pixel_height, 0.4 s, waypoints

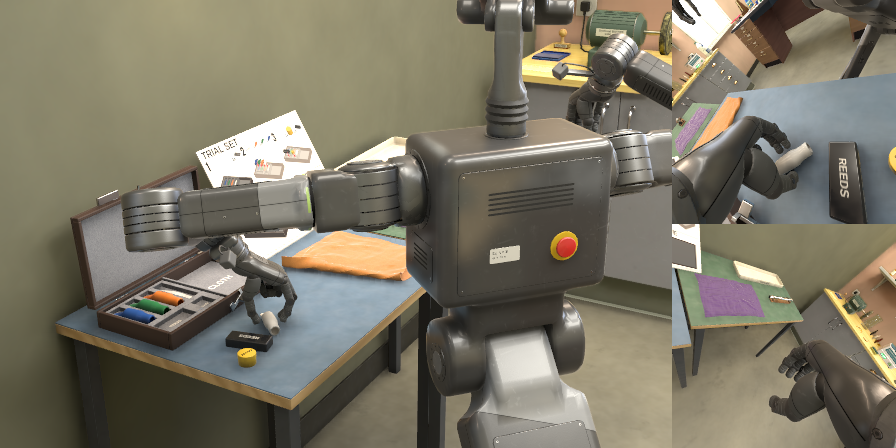R 503 580 1891, 0 100 1, -12 -1 99, 36, tips 15 21 125, 21 72 125, 4 73 125, -12 73 122, -27 75 109. L -148 839 1607, 0 100 0, -96 0 -28, 36, tips 15 -21 124, 23 -72 125, 6 -72 125, -10 -40 66, -21 -39 59. Base. Camera 862, -1 37 93, 100 2 0

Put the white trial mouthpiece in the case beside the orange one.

R579137282500500500500t500500500i500499500r500500500l500500500 L269316020500500500495t500496500i500505500m500506500l500500500 B500500500
